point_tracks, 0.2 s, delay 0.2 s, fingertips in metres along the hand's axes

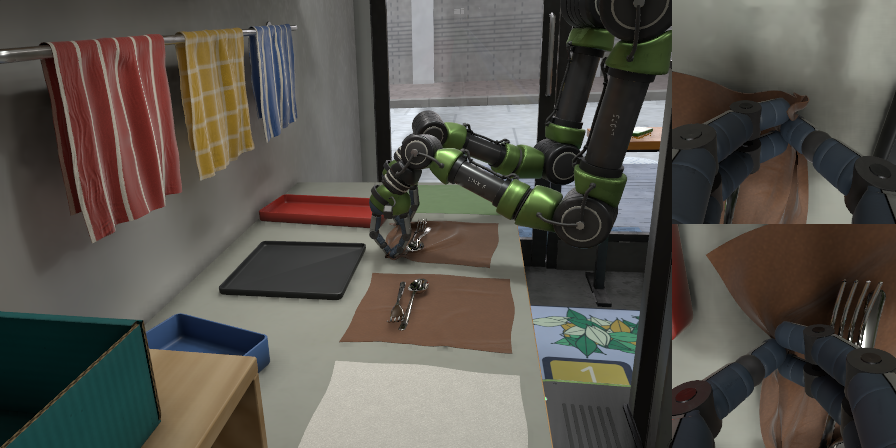R 165 -11 1461, 6 94 33, 97 2 -24, 0, tips 0 -7 146, 12 3 147, -12 3 148. L 126 58 1318, 6 94 33, -97 -2 24, 0, tips 0 7 146, 12 -5 146, -12 -4 147. Base. Camera 515, -6 -94 -33
0: (399.7, 171.9, 1.421)
1: (397.0, 218.4, 1.463)
2: (405.0, 218.5, 1.458)
3 thumb: (0.000, -0.007, 0.146)
4 index: (0.012, 0.003, 0.147)
5 middle: (-0.012, 0.003, 0.148)
10: (389.0, 197.7, 1.278)
11: (386.3, 248.4, 1.321)
12: (395.1, 248.7, 1.316)
13 thumb: (0.000, 0.007, 0.146)
14 index: (0.012, -0.005, 0.146)
15 middle: (-0.012, -0.004, 0.147)
base: (0.000, 0.000, 0.000)

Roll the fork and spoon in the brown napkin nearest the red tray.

0: (401.3, 168.4, 1.417)
1: (398.6, 215.2, 1.459)
2: (406.6, 215.3, 1.455)
3 thumb: (0.000, 0.010, 0.137)
4 index: (0.012, -0.011, 0.141)
5 middle: (-0.012, -0.012, 0.141)
10: (391.1, 192.0, 1.273)
11: (388.5, 243.1, 1.315)
12: (397.4, 243.3, 1.310)
13 thumb: (0.000, -0.009, 0.139)
14 index: (0.012, 0.004, 0.143)
15 middle: (-0.012, 0.009, 0.141)
